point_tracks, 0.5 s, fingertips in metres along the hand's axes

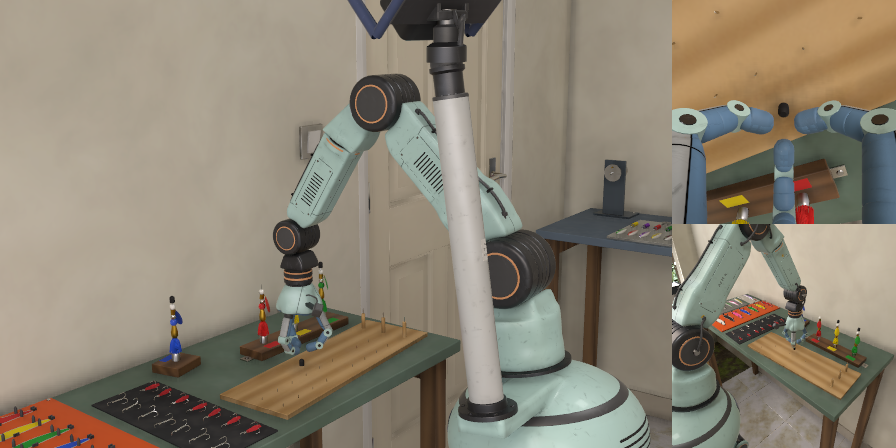R -73 267 1748, 3 98 21, -100 2 6, 21, tips 0 -18 132, 16 9 133, -16 9 132. Base. Camera 679, -2 -98 -22
0: (298.0, 295.4, 1.723)
1: (309.8, 350.0, 1.747)
2: (290.6, 350.1, 1.750)
3 thumb: (0.000, -0.018, 0.132)
4 index: (0.016, 0.009, 0.133)
5 middle: (-0.016, 0.009, 0.132)
base: (0.000, 0.000, 0.000)

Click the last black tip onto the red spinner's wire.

0: (298.4, 300.2, 1.725)
1: (310.0, 354.7, 1.749)
2: (290.8, 354.8, 1.751)
3 thumb: (0.000, -0.019, 0.133)
5 middle: (-0.017, 0.009, 0.132)
